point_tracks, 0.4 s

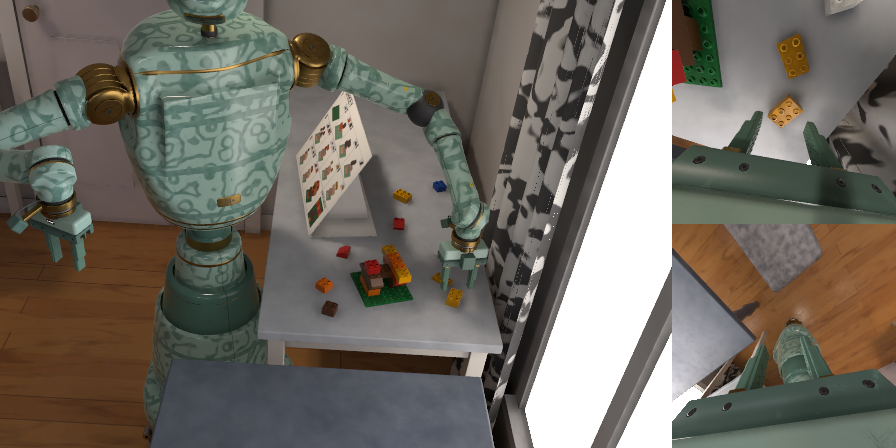R -522 68 1442, -7 80 60, -91 -30 29, 45. L 303 151 1856, -6 84 54, 98 -5 19, 58. Base. Camera 1265, 7 -80 -60
0: (57.6, 208.2, 1.370)
1: (80.5, 263.4, 1.433)
2: (53.6, 252.7, 1.452)
10: (463.4, 243.9, 1.791)
11: (470.6, 282.2, 1.863)
12: (441.1, 284.4, 1.848)
base: (0.000, 0.000, 0.000)

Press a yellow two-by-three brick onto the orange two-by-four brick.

0: (57.5, 208.3, 1.370)
1: (80.4, 263.5, 1.433)
2: (53.5, 252.8, 1.452)
10: (464.9, 247.9, 1.787)
11: (471.2, 289.5, 1.850)
12: (441.1, 280.5, 1.868)
